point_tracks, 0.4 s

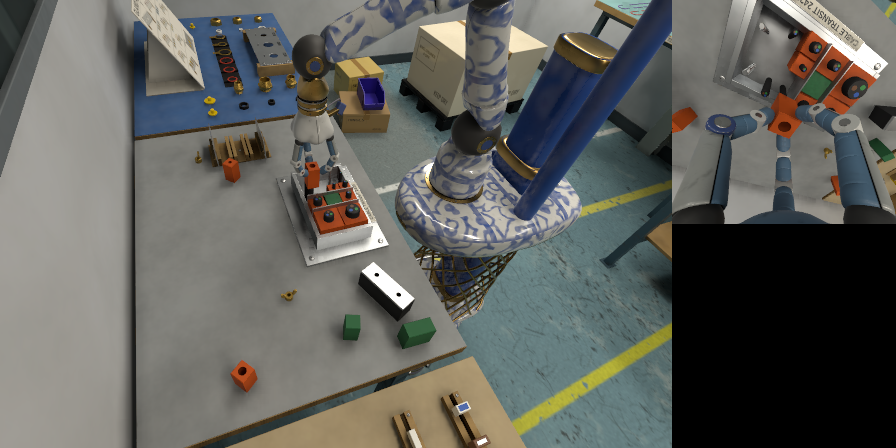R -56 -132 834, -5 67 74, 32 72 -62, 28, tips 0 -21 146, 21 11 146, -19 10 146. Base. Camera 705, 7 -64 -77
0: (311.2, 120.5, 0.745)
1: (308.1, 159.7, 0.849)
2: (313.9, 172.5, 0.819)
3: (0.000, -0.021, 0.146)
4: (0.021, 0.011, 0.146)
5: (-0.019, 0.010, 0.146)
base: (0.000, 0.000, 0.000)

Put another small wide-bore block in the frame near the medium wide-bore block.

0: (320.6, 118.0, 0.750)
1: (317.1, 158.6, 0.850)
2: (321.2, 167.5, 0.830)
3: (0.000, -0.016, 0.144)
4: (0.012, 0.007, 0.143)
5: (-0.009, 0.005, 0.142)
